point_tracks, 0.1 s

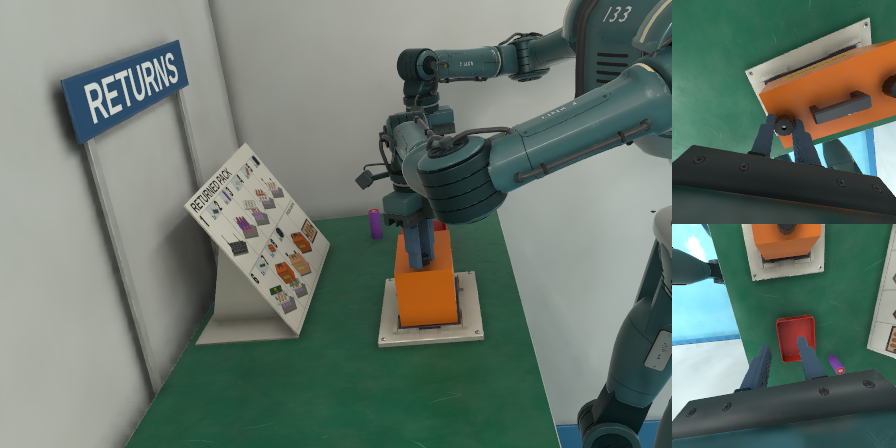R 186 -106 1407, 15 93 33, -99 14 6, 37. L 140 54 1161, 15 93 34, 65 -35 67, 25. Base. Camera 593, -15 -93 -34
0: (421.8, 110.2, 1.367)
1: (442.9, 167.6, 1.406)
2: (414.4, 171.8, 1.409)
10: (412.6, 186.4, 1.120)
11: (428.3, 250.8, 1.176)
12: (412.8, 261.2, 1.146)
base: (0.000, 0.000, 0.000)

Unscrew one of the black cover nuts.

0: (421.8, 110.3, 1.368)
1: (442.9, 167.7, 1.406)
2: (414.4, 171.9, 1.409)
10: (411.7, 186.6, 1.120)
11: (421.2, 251.6, 1.177)
12: (419.4, 260.4, 1.145)
